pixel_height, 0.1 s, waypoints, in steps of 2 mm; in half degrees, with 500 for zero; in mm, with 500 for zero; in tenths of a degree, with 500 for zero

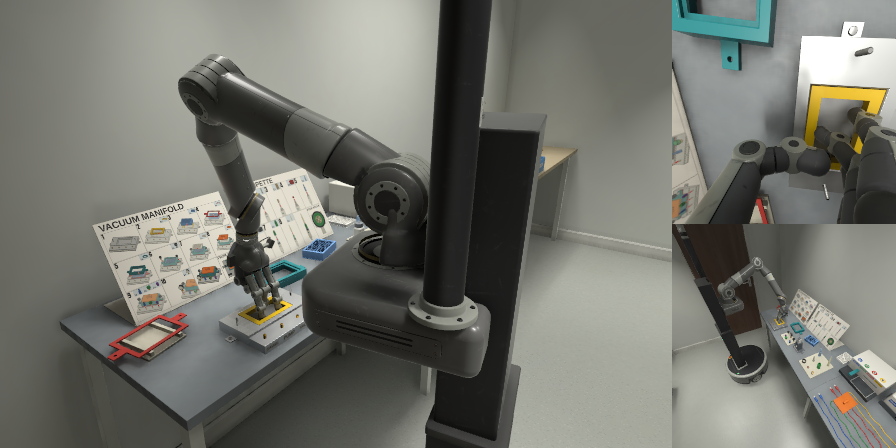R -261 620 1117, -8 100 5, 78 9 -62, 0, tips 0 31 127, 30 92 177, 0 52 179, -30 92 177. Base. Camera 1467, 0 34 94, 100 1 0

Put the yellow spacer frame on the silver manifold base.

R247298419t500500502i500505498m500491500r500506498 B500500500
